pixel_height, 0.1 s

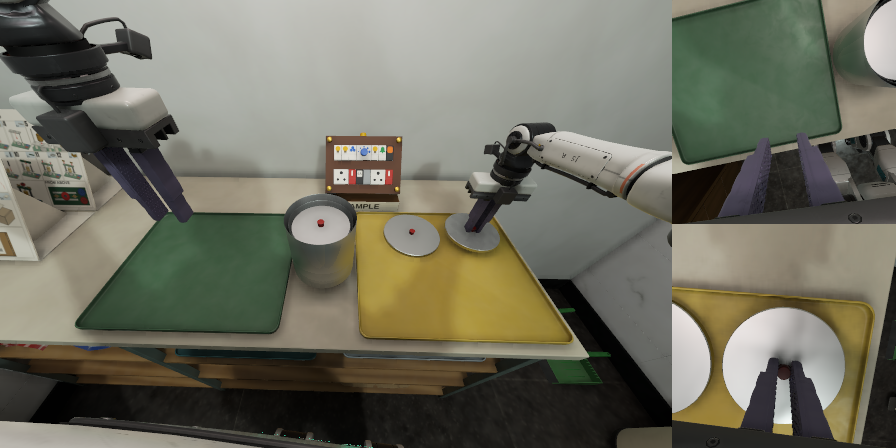R 392 466 437, 0 100 0, 100 0 -10, 14. L -258 237 256, 0 100 0, 100 0 -9, 32. Base. Head 6 46. Camera 505, 0 72 69, 100 0 0

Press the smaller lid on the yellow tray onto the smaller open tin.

R475217078500500500486 L169210268 B500500500 E500500
